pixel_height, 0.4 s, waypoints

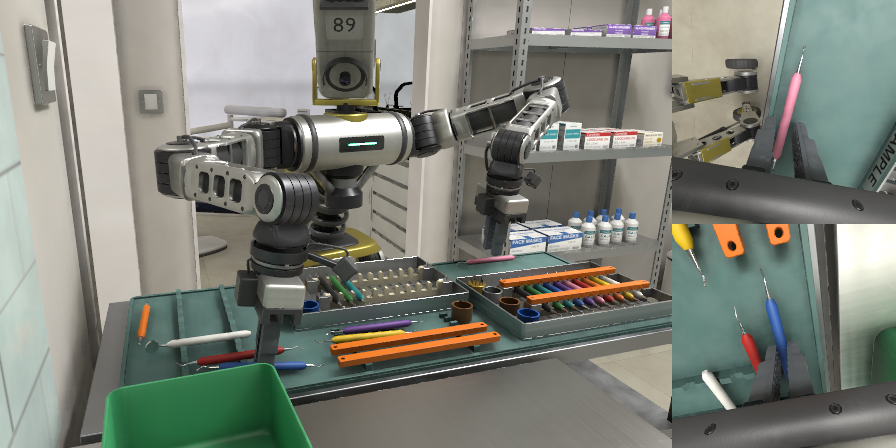R -89 342 593, -15 99 -5, 30 0 -95, 9. L 322 329 1026, -4 99 13, 29 14 -95, 19. Base. Camera 370, 0 27 96, 100 0 0

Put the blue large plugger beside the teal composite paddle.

R269330064501492503491 B500500500
